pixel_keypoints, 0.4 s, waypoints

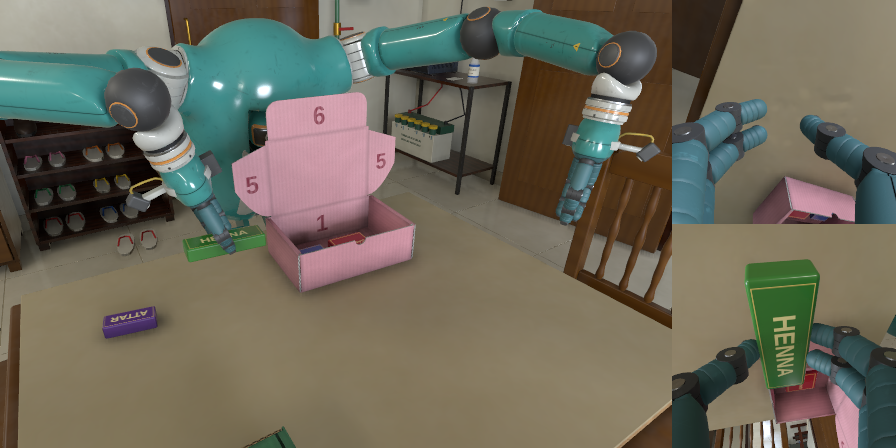R -173 18 684, 26 70 66, -48 -50 72, 34, tips 0 -26 145, 12 26 146, -12 25 146. L 374 -19 718, -16 92 36, -53 24 -82, 25, tips 0 21 145, 12 -21 147, -12 -21 147. Base. Camera 475, 0 -89 -46

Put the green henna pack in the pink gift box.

R444388644472480639463465618t500513496i500489497m500491498 L757371500728485497731475503t500500500i500500500m500500500
